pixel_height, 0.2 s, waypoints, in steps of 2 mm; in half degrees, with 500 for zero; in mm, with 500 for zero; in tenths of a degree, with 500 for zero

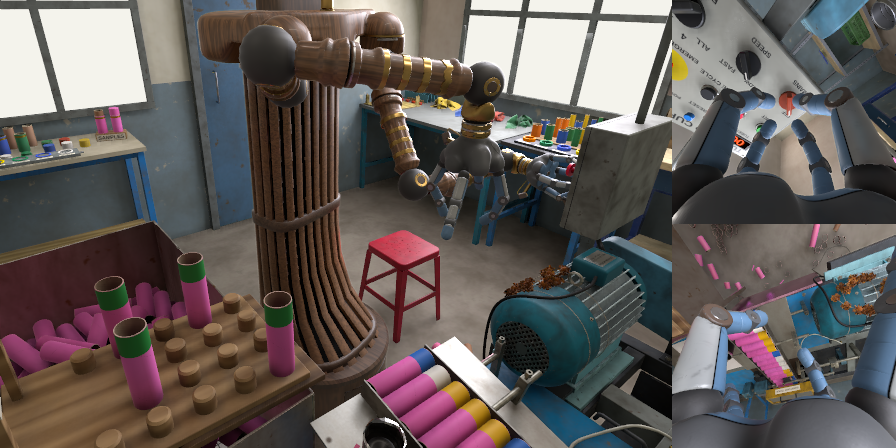R 291 431 901, 1 100 0, 88 -1 -48, 70, tips 0 -45 179, 146 0 157, 0 45 179, -144 0 160. L 806 539 1362, 58 0 -81, 0 100 0, 41, tips 0 30 179, 30 0 179, 0 -31 179, -30 0 179. Base. Camera 1598, 0 45 89, 100 -1 0

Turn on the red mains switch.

R463213583500500500500t500500500i500500500m500500500r496500497 L586183529500499500499t500500499i500500500m500500500r501500500 B500500500
